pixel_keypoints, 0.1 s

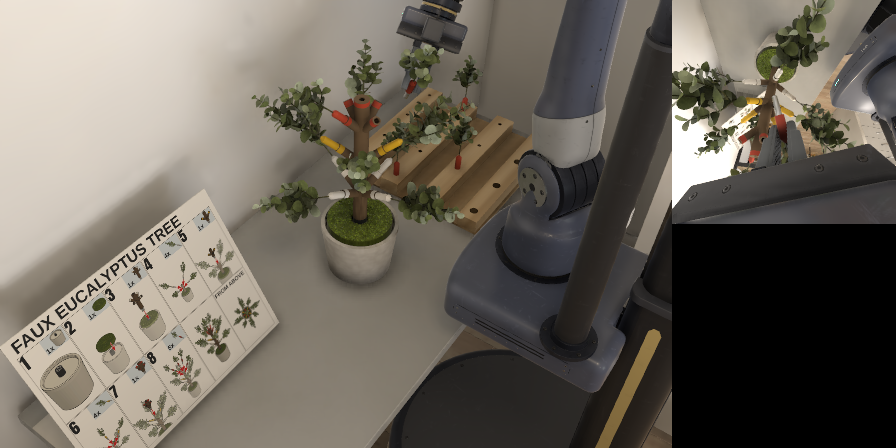R 132 -242 1350, -33 92 21, 95 32 4, 12. Base. Camera 1173, -1 -71 -71

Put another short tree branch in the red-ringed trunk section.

R581199457557305458568309461 B500500500
